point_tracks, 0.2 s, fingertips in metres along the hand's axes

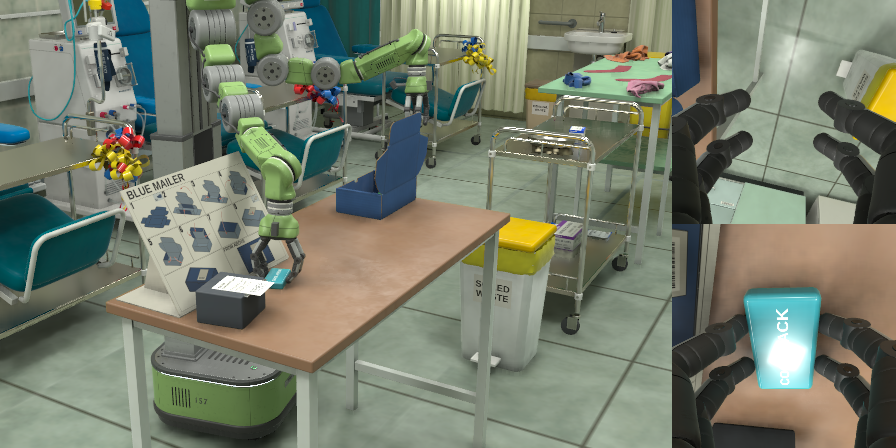R -140 120 2063, -5 98 20, 99 8 -15, 48, tips 19 -32 147, 18 32 147, -18 32 147, -18 -32 146. L 266 -333 2826, 3 98 20, 34 -20 92, 49, tips 18 33 146, 18 -33 146, -18 -33 147, -18 33 146. Base. Camera 794, 0 -95 -32
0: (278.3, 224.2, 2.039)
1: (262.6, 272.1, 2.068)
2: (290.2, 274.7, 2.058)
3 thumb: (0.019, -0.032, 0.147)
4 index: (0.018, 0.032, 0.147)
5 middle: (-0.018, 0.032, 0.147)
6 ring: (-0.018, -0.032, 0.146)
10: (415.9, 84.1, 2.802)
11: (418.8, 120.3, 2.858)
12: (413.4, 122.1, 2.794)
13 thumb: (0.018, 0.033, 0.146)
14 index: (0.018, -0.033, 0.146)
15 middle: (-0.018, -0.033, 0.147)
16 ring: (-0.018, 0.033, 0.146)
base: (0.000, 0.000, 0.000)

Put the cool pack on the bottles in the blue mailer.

0: (278.4, 224.4, 2.039)
1: (266.1, 272.5, 2.067)
2: (286.7, 274.5, 2.059)
3 thumb: (0.019, -0.020, 0.144)
4 index: (0.018, 0.013, 0.142)
5 middle: (-0.018, 0.012, 0.142)
6 ring: (-0.018, -0.013, 0.141)
